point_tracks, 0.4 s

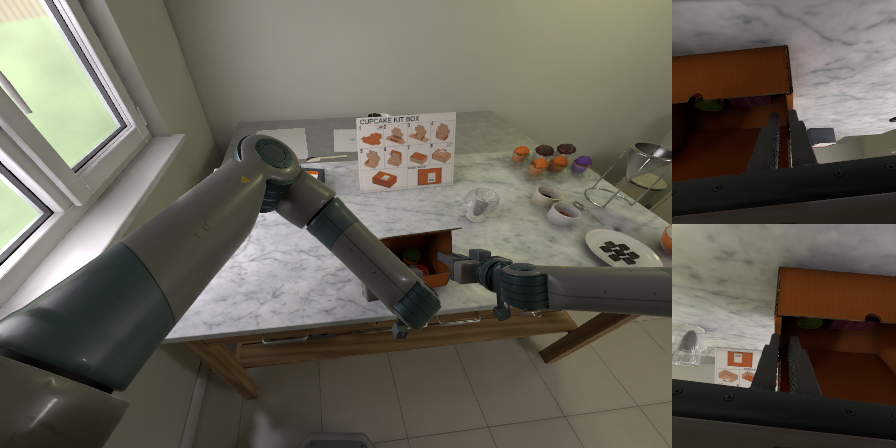R 312 92 725, -14 -9 99, -99 5 -13, 14. L 106 119 701, -12 -8 99, -98 17 -11, 14. Base. Camera 1578, 0 -71 -70
0: (472.8, 266.1, 0.606)
1: (450.1, 254.9, 0.727)
2: (439.0, 255.7, 0.722)
10: (387.4, 279.1, 0.582)
11: (367.4, 267.5, 0.699)
12: (379.3, 265.1, 0.703)
base: (0.000, 0.000, 0.000)

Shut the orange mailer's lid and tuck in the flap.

0: (475.2, 267.2, 0.597)
1: (452.3, 256.1, 0.718)
2: (441.0, 257.0, 0.713)
10: (388.2, 280.3, 0.572)
11: (367.9, 268.3, 0.690)
12: (380.0, 266.1, 0.693)
